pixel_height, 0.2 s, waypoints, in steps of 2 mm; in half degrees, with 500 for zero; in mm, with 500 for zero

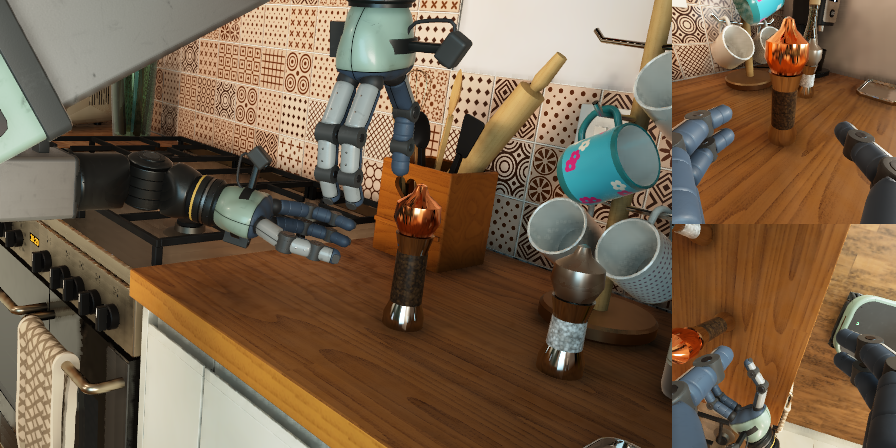R 46 106 620, 9 99 10, -52 13 -85, 92, tips 0 -55 146, 12 54 146, -12 54 147. L 23 225 798, 97 17 -15, -15 0 -99, 91, tips 0 55 146, 12 -54 146, -12 -54 146. Camera 1225, 3 25 97, 99 -11 0

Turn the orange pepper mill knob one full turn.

R372173559500500500499t500501500i500499500m500500500 L317227507500500500501t500500500i500500500m500500500
